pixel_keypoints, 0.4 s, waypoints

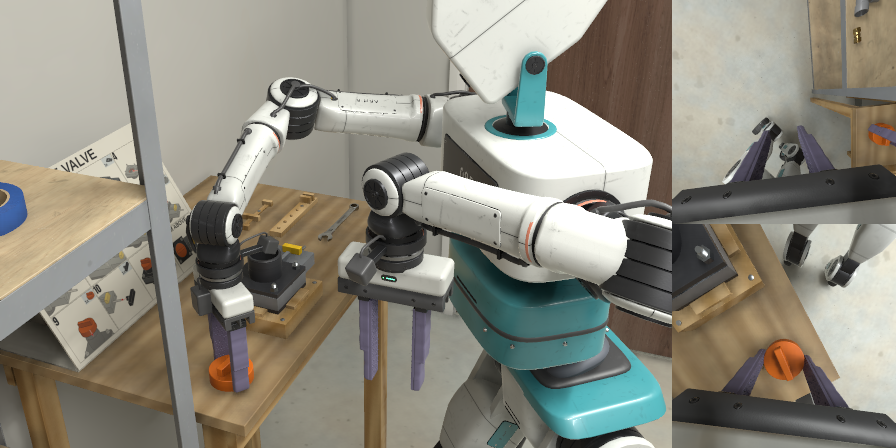R -165 228 1275, 2 89 46, 48 40 -78, 68. L 73 186 1017, 2 88 47, -93 -16 34, 50. Base. Camera 804, -2 -89 -46

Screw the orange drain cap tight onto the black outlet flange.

R388590494383670490409705500 B500500500
